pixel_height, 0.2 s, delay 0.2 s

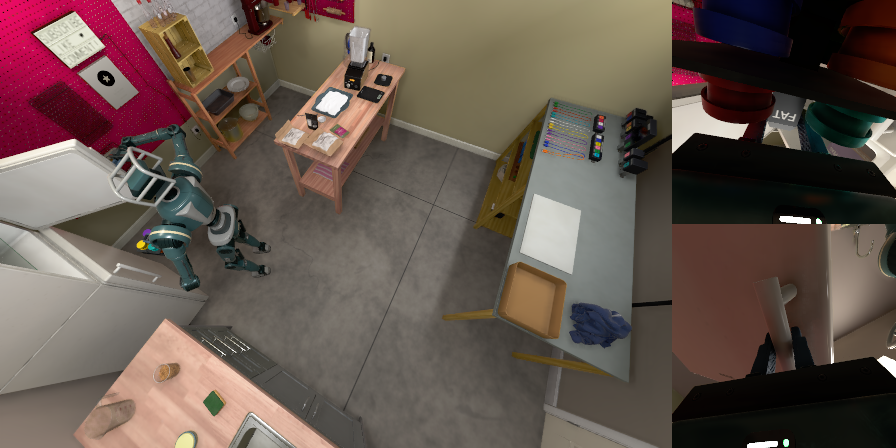R -1395 1044 873, -6 1 -100, 100 0 -6, 22. L -1290 1319 526, -99 0 14, -14 2 -99, 39. Base. Camera 1476, -4 91 42, 100 4 0

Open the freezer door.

R113167433500502500478 L145237163500499501491 B500500500
